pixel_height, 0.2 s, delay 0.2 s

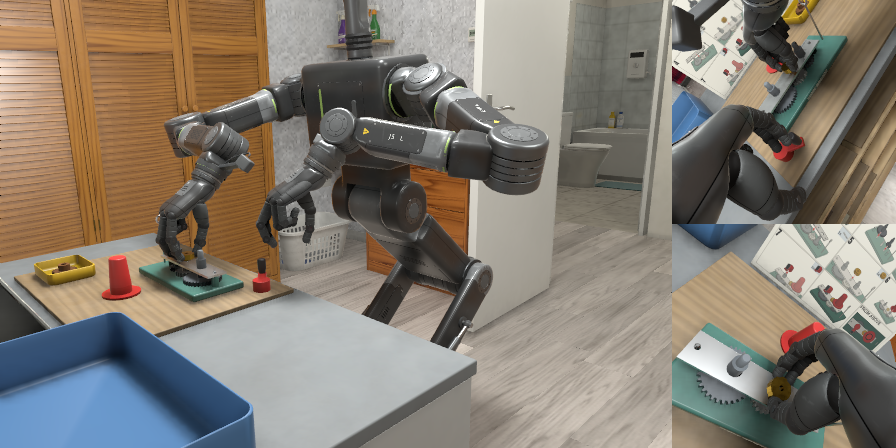R -292 293 999, -1 100 -1, -76 -2 -65, 20, tips 15 30 123, 24 65 125, 6 65 125, -10 43 56, -22 42 51. L -95 268 990, 0 100 0, 97 0 25, 48, tips 15 -15 124, 24 -78 125, 7 -78 125, -10 -40 66, -22 -40 59. Base. Camera 361, -1 24 97, 100 3 0

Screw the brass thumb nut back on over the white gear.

R173252068502497499505t500497500i500503500m500502500r500500501l501499500 L288237093500500500501t500501500i500500500m500500500r500500500l500500499 B500500500
